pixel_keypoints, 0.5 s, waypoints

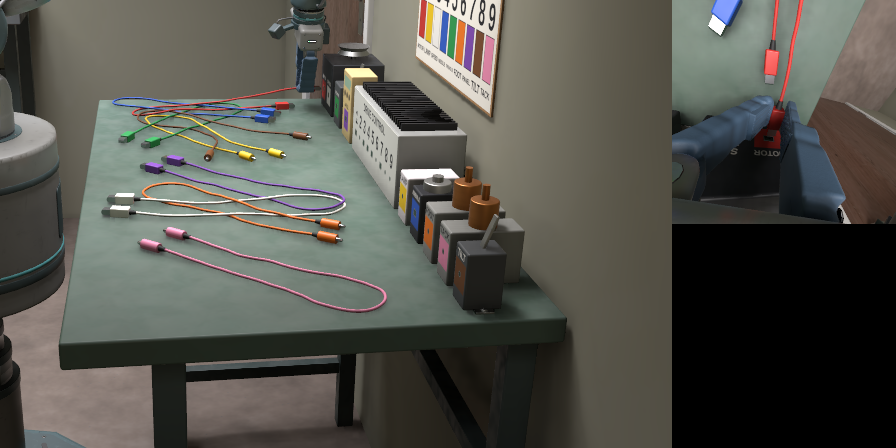R -69 -298 2068, -8 84 54, -18 -55 82, 15. Base. Camera 520, 4 -93 -36

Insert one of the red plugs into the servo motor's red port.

R478213501474295504473289498 B500500500
